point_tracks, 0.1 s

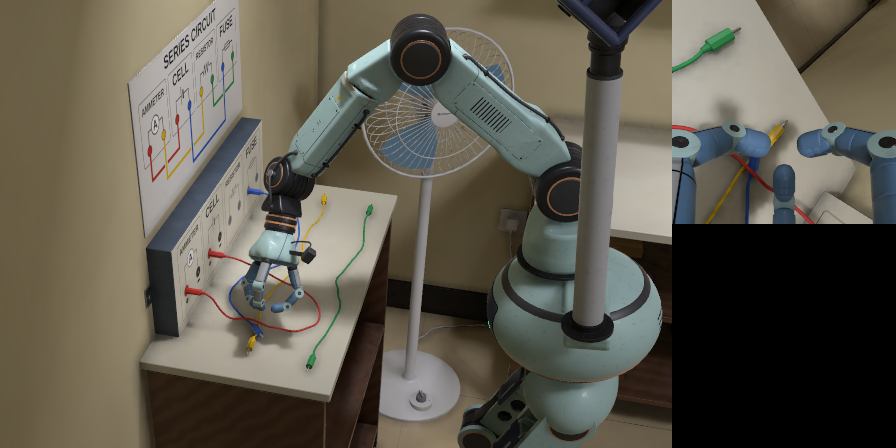R -135 161 1687, -19 98 -7, -94 -20 -29, 24, tips 0 -20 132, 17 10 133, -17 10 133. Base. Camera 1122, 2 -84 -54
0: (275.0, 246.3, 1.696)
1: (274.0, 311.6, 1.694)
2: (251.3, 307.5, 1.681)
3: (0.000, -0.020, 0.132)
4: (0.017, 0.010, 0.133)
5: (-0.017, 0.010, 0.133)
base: (0.000, 0.000, 0.000)

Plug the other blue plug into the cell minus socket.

0: (271.8, 247.2, 1.702)
1: (274.9, 312.1, 1.702)
2: (252.3, 309.6, 1.685)
4: (0.018, 0.010, 0.132)
